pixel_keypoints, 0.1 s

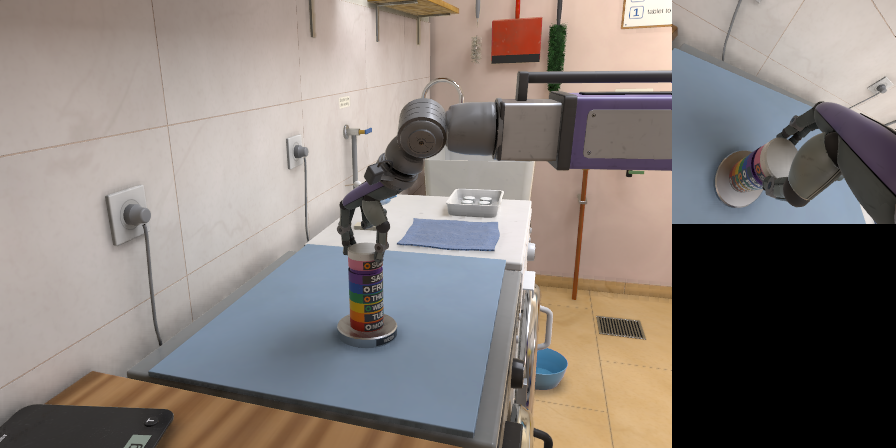R 44 42 887, 5 96 28, -68 -17 71, 48, tips 14 14 123, 24 76 123, 6 79 123, -8 29 64, -17 31 57. Base. Camera 1307, -4 -96 -28

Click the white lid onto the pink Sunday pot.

R523426498538538504515529492t505544482i497473494m500478493r500500499l501500501 B500500500
